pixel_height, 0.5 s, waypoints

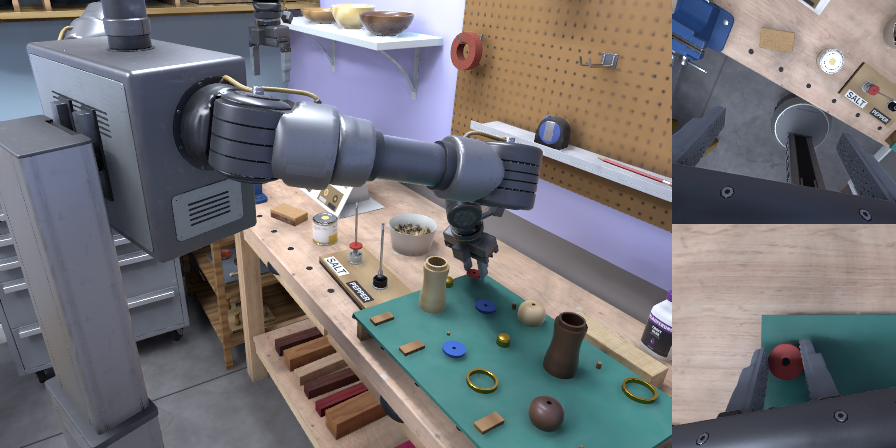R 331 634 1018, 31 91 28, 67 0 -75, 32. L -170 258 1373, 0 100 0, 72 0 -69, 110. Base. Camera 725, 0 45 89, 100 -1 0

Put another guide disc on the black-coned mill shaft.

R407215215500452500497 L269073468 B500500500
